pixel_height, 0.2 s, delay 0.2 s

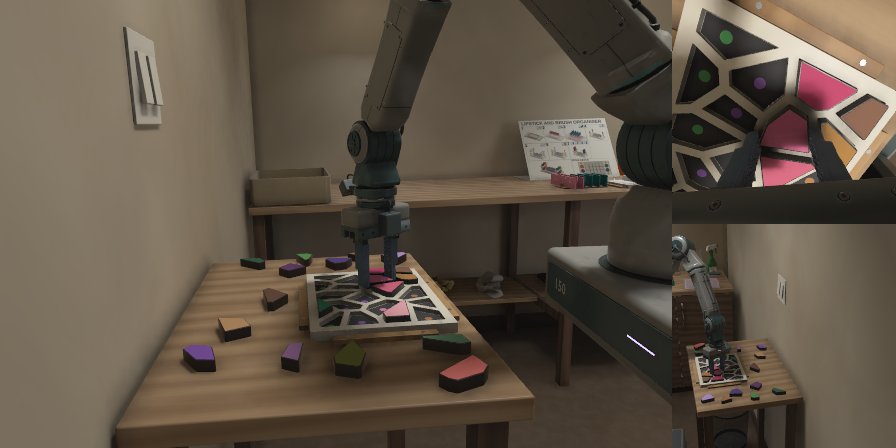R 61 257 816, 0 100 -1, 81 0 58, 46. Base. Camera 288, -1 20 98, 100 3 0

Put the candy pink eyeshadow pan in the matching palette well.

R376275031500500500515 B500500500
